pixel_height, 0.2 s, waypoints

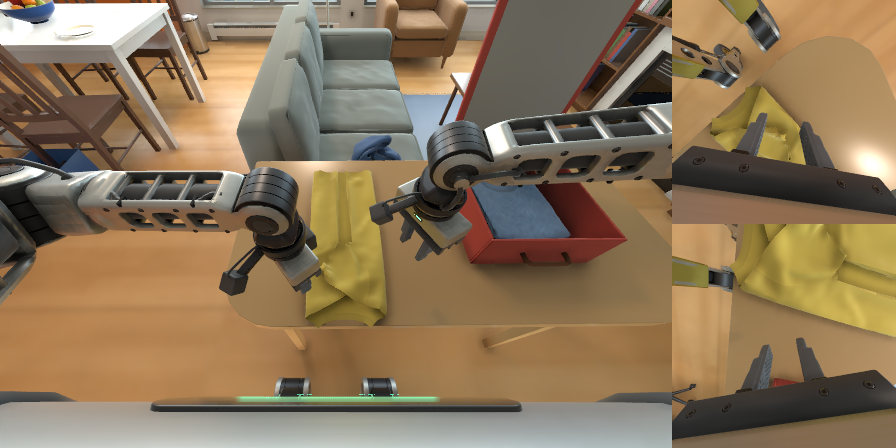R 145 391 232, 3 100 3, -49 -1 87, 34. L -72 417 183, 2 100 1, -62 0 79, 46. Base. Head 0 54. Camera 514, 0 81 58, 100 0 0

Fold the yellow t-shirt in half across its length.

R406255111498511507500 L298279090501514495500 B500500500
